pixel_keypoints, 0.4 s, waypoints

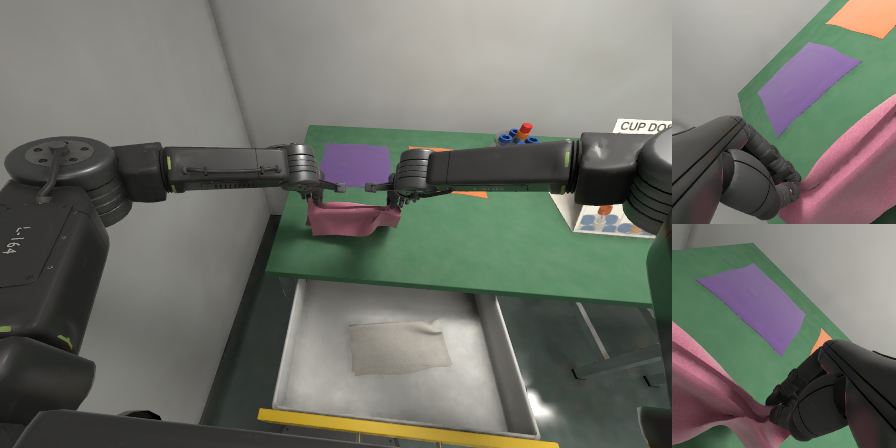R 138 -50 645, 0 64 77, 10 -77 64, 0, tips 10 34 103, 19 41 105, 3 46 105, -10 38 102, -23 40 92. L -45 -59 660, 0 64 77, -10 76 -64, 0, tips 11 -33 103, 17 -42 105, 4 -45 104, -11 -38 102, -23 -39 92. Base. Head 5 50. Camera 1443, 0 -64 -77

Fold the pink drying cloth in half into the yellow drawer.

R566403478556468481556459481t505520491i497486494m501494497r500500500l500500500 L477398476480462479481454479t504482493i499516493m499503498r500500500l500500500 B501500500 E503500
